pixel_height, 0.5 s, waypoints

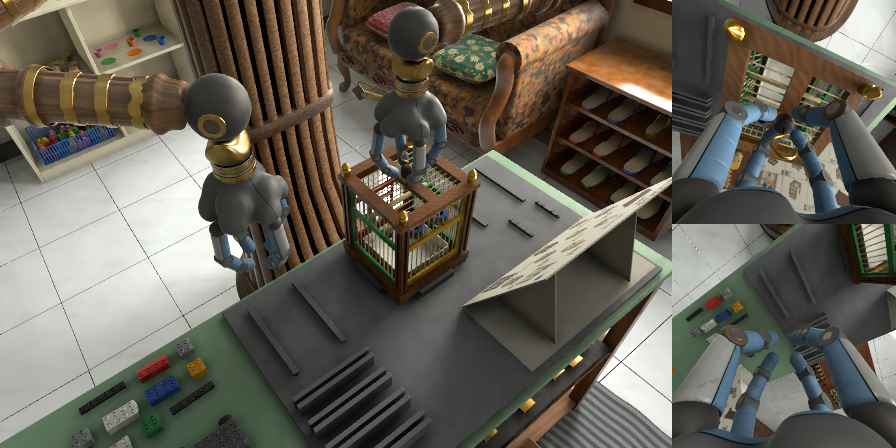R -172 632 533, 0 100 0, 77 0 -63, 31, tips 0 -25 179, 24 0 179, 0 25 179, -25 0 178. L 97 679 777, 0 100 0, -21 0 98, 35, tips 0 28 179, 28 0 179, 0 -27 179, -27 0 179. Base. Camera 973, -5 73 68, 100 7 0

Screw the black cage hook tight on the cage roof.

R258251340500500500499t500499500i500500500m500501500r500500500 L407166295500501500474t500491500i491500500m500509500r508500500 B500500500
